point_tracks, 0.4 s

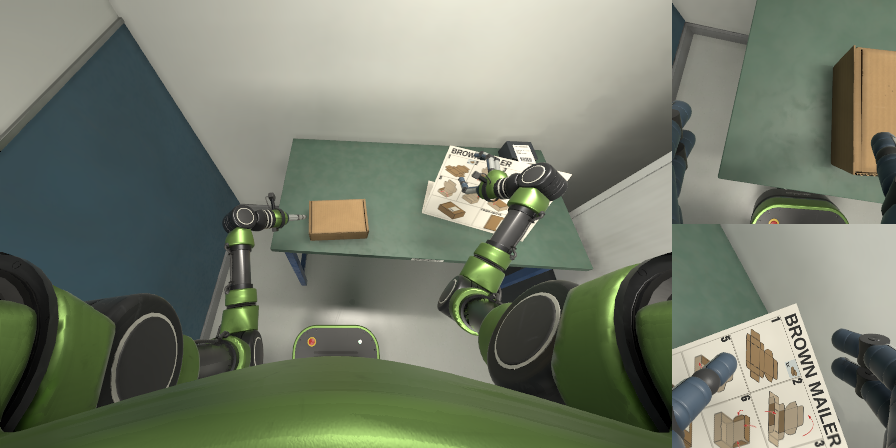R 446 -181 801, -10 -60 79, 41 -75 -52, 69, tips 0 -44 145, 12 43 147, -12 43 147. L -197 -23 911, 3 -5 100, 100 -4 -3, 126, tips 0 75 145, 12 -74 147, -12 -74 147. Base. Head 0 62. Camera 937, 0 -47 -88
0: (492.7, 185.5, 0.706)
1: (461.1, 179.5, 0.824)
2: (480.1, 155.9, 0.778)
3: (0.000, -0.044, 0.145)
4: (0.012, 0.043, 0.147)
5: (-0.012, 0.043, 0.147)
10: (273.6, 217.7, 0.791)
11: (302.0, 216.1, 0.909)
12: (263.3, 217.8, 0.914)
13: (0.000, 0.075, 0.145)
14: (0.012, -0.074, 0.147)
15: (-0.012, -0.074, 0.147)
base: (0.000, 0.000, 0.000)
head: (0.001, 1.082)

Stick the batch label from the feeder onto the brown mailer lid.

0: (496.8, 185.3, 0.701)
1: (464.5, 178.7, 0.819)
2: (483.8, 154.8, 0.771)
10: (273.5, 217.7, 0.791)
11: (301.9, 216.1, 0.909)
12: (263.3, 217.8, 0.914)
13: (0.000, 0.075, 0.146)
14: (0.012, -0.073, 0.147)
